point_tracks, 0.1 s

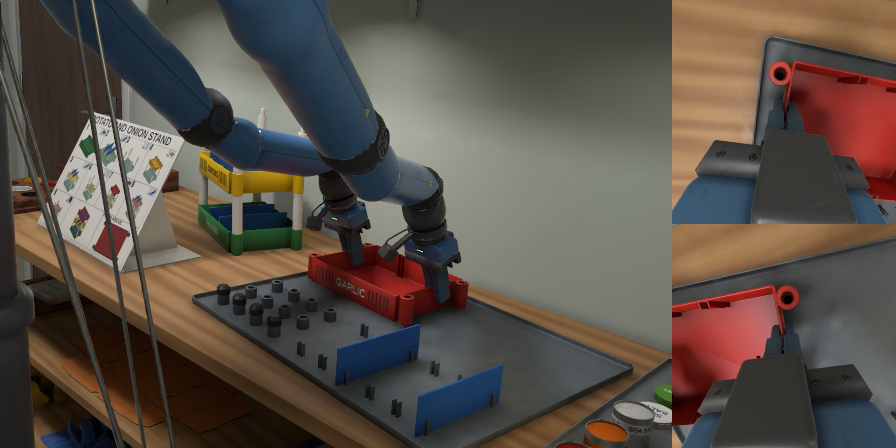R 192 129 1382, 21 86 46, 62 25 -74, 7. L 40 70 1562, 22 86 46, 63 24 -74, 7. Base. Camera 527, 6 -96 -27
0: (428.3, 237.4, 1.327)
1: (433.0, 290.2, 1.392)
2: (443.5, 294.7, 1.372)
10: (341.8, 206.7, 1.507)
11: (358.1, 258.3, 1.552)
12: (349.8, 254.8, 1.572)
base: (0.000, 0.000, 0.000)

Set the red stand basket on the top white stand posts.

0: (429.7, 227.6, 1.321)
1: (435.8, 281.5, 1.384)
2: (443.6, 284.8, 1.369)
10: (343.4, 198.0, 1.502)
11: (358.7, 249.6, 1.549)
12: (352.4, 247.0, 1.565)
